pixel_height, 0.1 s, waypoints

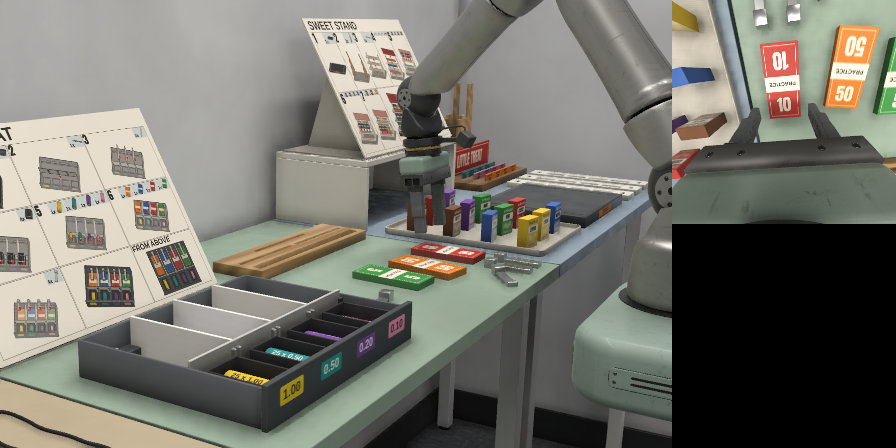R 176 358 1600, 13 99 -8, -52 0 -86, 68. Base. Camera 415, 0 22 97, 100 -2 0

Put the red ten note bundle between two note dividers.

R429229042500500500500
